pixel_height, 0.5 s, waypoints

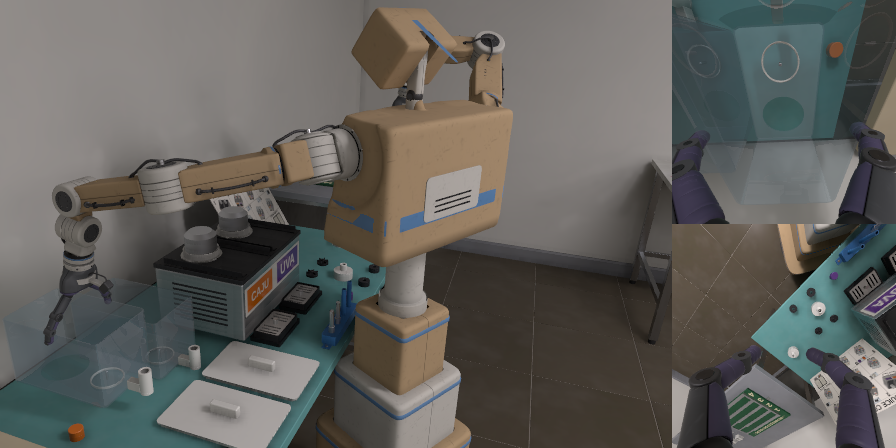R 221 393 1715, -4 100 8, -92 0 -39, 52, tips 0 -35 146, 0 34 146. L -556 665 1046, -17 98 6, -34 0 -94, 126, tips 0 82 140, 0 -90 135. Base. Camera 868, 1 37 93, 100 -3 0

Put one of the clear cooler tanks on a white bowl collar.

R401141475500499500500t500500500i500500500 L069287288501500499500t500470509i500548513 B500500501
